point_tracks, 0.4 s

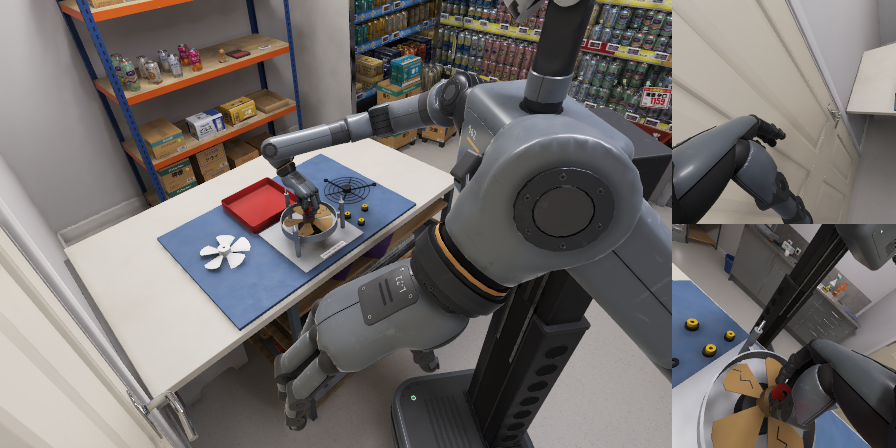R -89 -52 1324, 6 76 65, 77 38 -52, 22, tips 17 25 123, 25 62 124, 6 65 124, -14 43 57. L 24 129 358, 5 76 65, 99 -12 6, 96, tips 17 13 122, 29 -106 123, 6 -107 125, -18 -107 121. Base. Camera 946, -5 -76 -65
0: (303.9, 176.5, 1.246)
1: (303.2, 204.8, 1.335)
2: (312.5, 209.4, 1.313)
3: (0.017, 0.025, 0.123)
4: (0.025, 0.062, 0.124)
5: (0.006, 0.065, 0.124)
6: (-0.014, 0.043, 0.057)
10: (360.1, 277.3, 0.280)
11: (425.7, 359.2, 0.361)
12: (296.4, 377.8, 0.354)
13: (0.017, 0.013, 0.122)
14: (0.029, -0.106, 0.123)
15: (0.006, -0.107, 0.125)
16: (-0.018, -0.107, 0.121)
base: (0.000, 0.000, 0.000)

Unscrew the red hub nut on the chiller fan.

0: (303.4, 176.7, 1.245)
1: (302.0, 204.8, 1.334)
2: (312.9, 209.7, 1.311)
3: (0.017, 0.022, 0.123)
4: (0.025, 0.065, 0.124)
5: (0.006, 0.067, 0.124)
6: (-0.014, 0.041, 0.057)
10: (359.6, 277.7, 0.280)
11: (425.4, 359.4, 0.361)
12: (296.0, 378.1, 0.354)
